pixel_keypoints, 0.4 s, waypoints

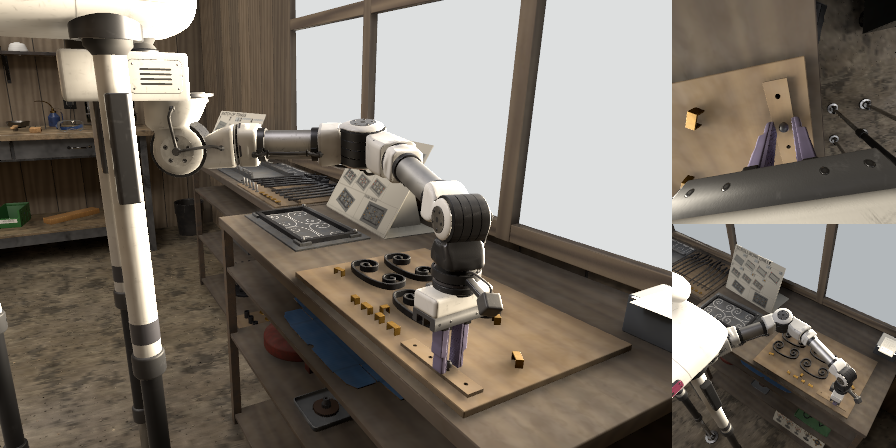R 169 206 728, -1 96 29, -86 14 -49, 23. Base. Camera 434, 1 -96 -28

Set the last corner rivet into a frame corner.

R617588497615695490605701505 B500500500
